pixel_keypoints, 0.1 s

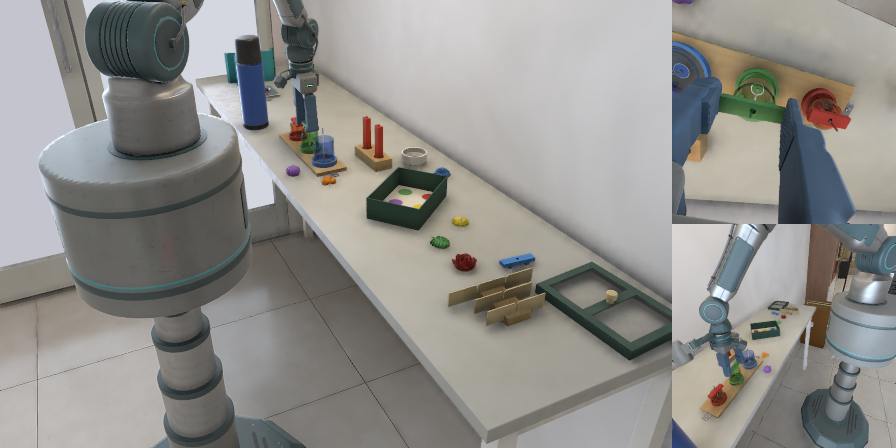R -94 -293 1676, 0 81 58, -40 -53 74, 62. Base. Camera 685, -4 -86 -51

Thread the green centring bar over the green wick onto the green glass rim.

R465289504471357506462342502 B500500500
